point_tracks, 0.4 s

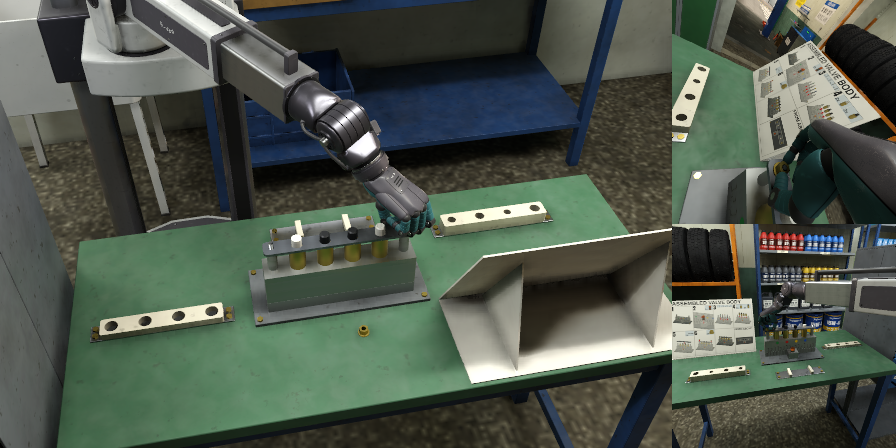R 122 12 1267, 2 74 67, 90 28 -34, 0, tips 17 33 105, 18 61 105, 7 36 86, -9 31 78, -18 33 70. Base. Camera 1014, -1 -74 -68
0: (406.9, 176.8, 1.187)
1: (398.3, 228.3, 1.271)
2: (408.9, 231.6, 1.264)
3: (0.017, 0.033, 0.105)
4: (0.018, 0.061, 0.105)
5: (0.007, 0.036, 0.086)
6: (-0.009, 0.031, 0.078)
7: (-0.018, 0.033, 0.070)
base: (0.000, 0.000, 0.000)

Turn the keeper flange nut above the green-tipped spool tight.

0: (406.0, 176.6, 1.188)
1: (399.0, 226.9, 1.274)
2: (407.3, 232.4, 1.263)
3: (0.020, 0.054, 0.091)
4: (0.023, 0.041, 0.090)
5: (0.007, 0.034, 0.082)
6: (-0.009, 0.030, 0.074)
7: (-0.017, 0.032, 0.067)
